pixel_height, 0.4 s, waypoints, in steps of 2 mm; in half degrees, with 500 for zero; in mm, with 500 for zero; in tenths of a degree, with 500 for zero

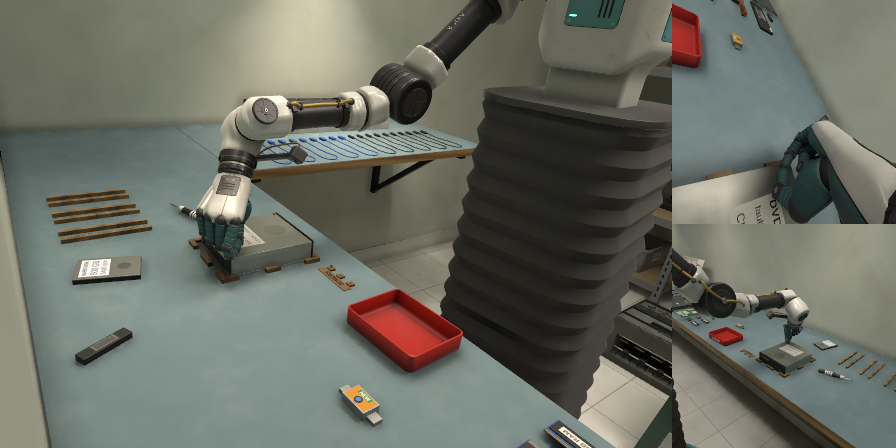R -140 390 724, -1 100 -5, -10 -5 -99, 0, tips 19 38 106, 19 53 108, 7 45 65, -10 42 57, -21 38 54. Base. Camera 1226, 4 40 92, 100 -9 0

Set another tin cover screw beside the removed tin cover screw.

R231255419500500500500t500501499i500497498m500500500r500500500l500500500 B500500500
